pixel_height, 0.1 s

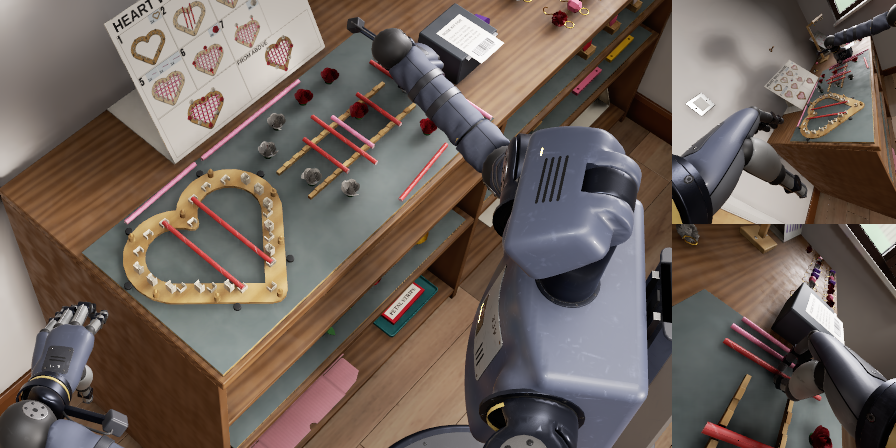R 234 1597 1411, 0 100 0, 66 0 75, 0, tips 15 36 123, 16 58 125, 6 44 70, -10 41 62, -21 40 56. L -271 1373 685, 8 91 40, -8 40 -91, 96, tips 15 12 123, 21 -106 124, 4 -106 125, -13 -107 122, -28 -104 102. Camera 1621, 5 83 56, 100 -5 0

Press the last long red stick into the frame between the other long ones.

R409083024500500500502t500498501i499502500m500500502r500500502l500499501 L092354247
